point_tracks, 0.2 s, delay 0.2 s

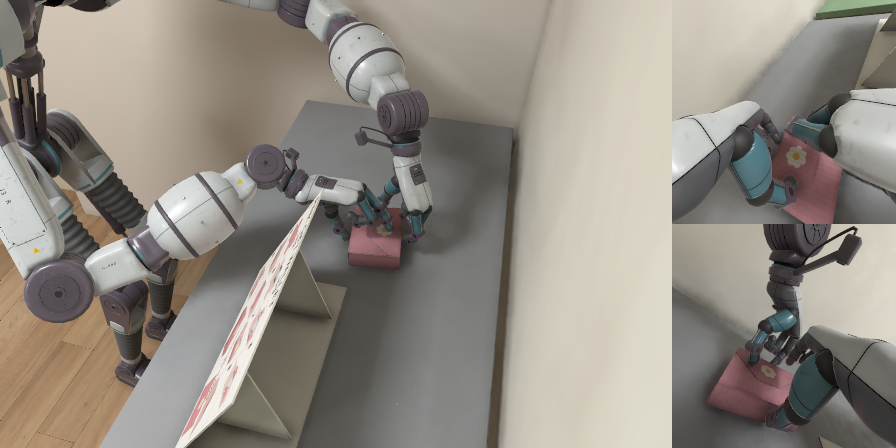R 63 11 1174, 48 73 49, 83 -18 -53, 59, tips 21 4 153, 21 112 154, 8 54 93. L 129 4 1202, -25 64 73, -58 -70 41, 39, tips 22 -17 145, 22 -99 146, 8 -55 93. Base. Camera 886, -2 -72 -69
0: (338.0, 185.6, 1.114)
1: (349.1, 231.1, 1.195)
2: (380.3, 224.7, 1.153)
3: (0.021, 0.004, 0.153)
4: (0.021, 0.112, 0.154)
5: (0.008, 0.054, 0.093)
10: (413.0, 187.5, 1.114)
11: (385.3, 215.4, 1.214)
12: (402.1, 234.2, 1.190)
13: (0.022, -0.017, 0.145)
14: (0.022, -0.099, 0.146)
15: (0.008, -0.055, 0.093)
base: (0.000, 0.000, 0.000)

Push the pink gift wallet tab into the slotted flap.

0: (338.4, 185.8, 1.114)
1: (349.5, 231.3, 1.194)
2: (380.8, 224.9, 1.152)
3: (0.022, 0.004, 0.153)
5: (0.009, 0.054, 0.093)
10: (417.3, 192.4, 1.108)
11: (385.6, 214.7, 1.210)
12: (401.7, 235.3, 1.191)
13: (0.022, -0.016, 0.145)
